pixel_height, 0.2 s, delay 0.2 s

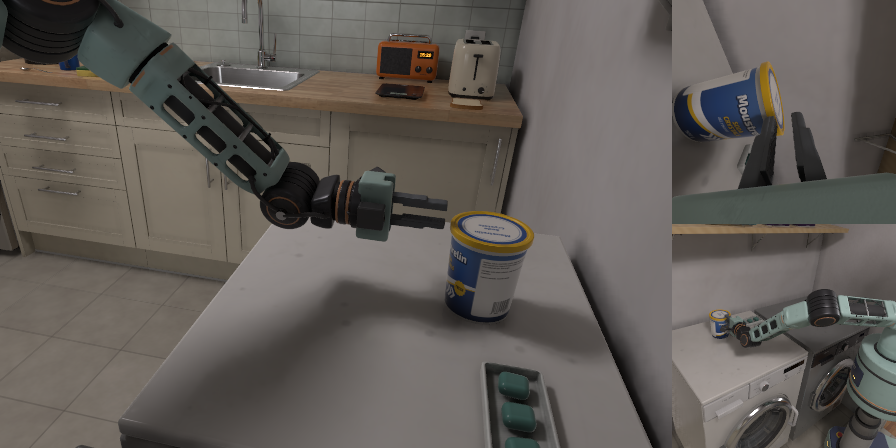R 170 275 597, 97 0 -22, 0 -100 -1, 16. Camera 415, 2 44 90, 100 -4 0

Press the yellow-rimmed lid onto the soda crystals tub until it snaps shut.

R449212143500498503484
